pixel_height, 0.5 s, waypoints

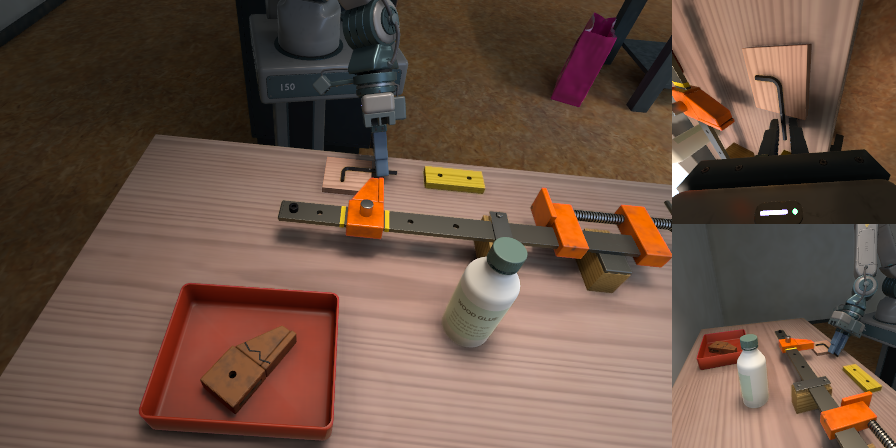R 102 455 541, 15 84 -52, 6 52 85, 14. Camera 475, 4 74 67, 100 -5 0

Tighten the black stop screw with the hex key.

R385131080500506509540
